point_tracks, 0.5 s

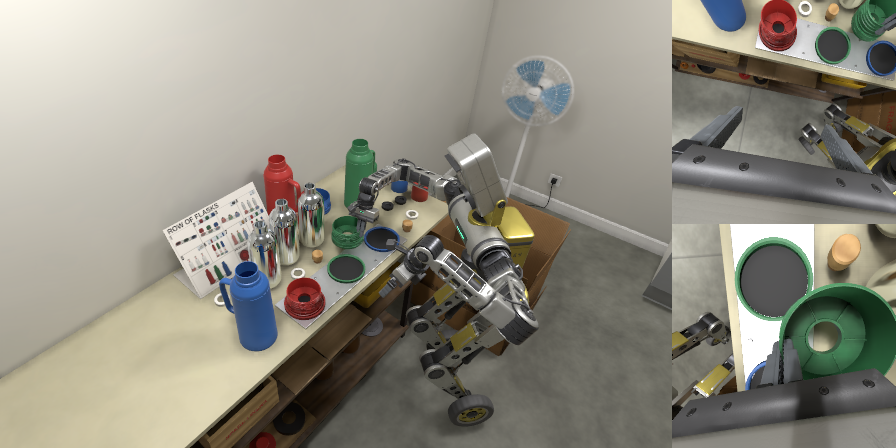R 99 38 1833, -13 88 45, -86 -33 39, 3. L 180 174 1340, -31 51 80, 68 -47 56, 110. Base. Camera 2106, 0 -77 -64
0: (363.8, 205.9, 1.778)
1: (361.6, 233.1, 1.828)
2: (356.7, 231.3, 1.837)
10: (412.7, 263.4, 1.244)
11: (407.6, 269.5, 1.377)
12: (381.3, 293.0, 1.304)
base: (0.000, 0.000, 0.000)

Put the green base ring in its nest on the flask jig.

0: (363.5, 223.1, 1.706)
1: (363.4, 251.0, 1.755)
2: (358.4, 250.2, 1.759)
10: (412.7, 263.5, 1.244)
11: (407.6, 269.6, 1.376)
12: (381.3, 293.1, 1.304)
